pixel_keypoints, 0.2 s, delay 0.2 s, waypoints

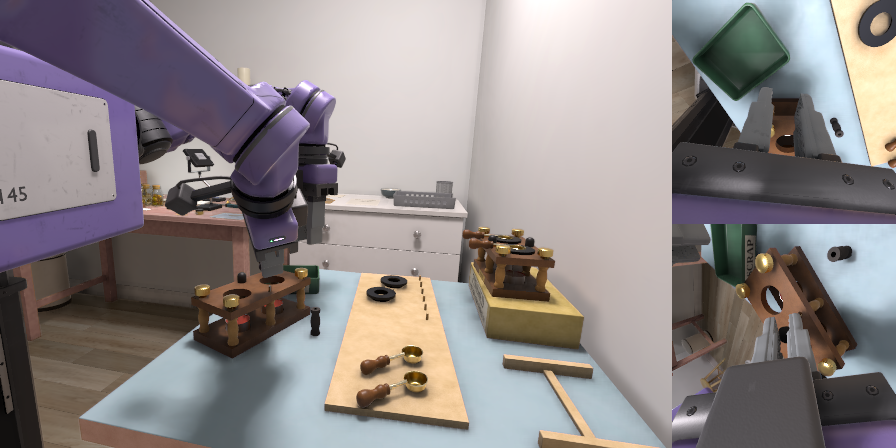R -90 51 502, -9 65 75, 37 73 -58, 12. L -49 19 640, -3 98 20, 71 16 -68, 25. Base. Camera 263, 2 -98 -20

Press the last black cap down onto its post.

R449458524439548497438565505 L471410501479517500463510501 B500500500
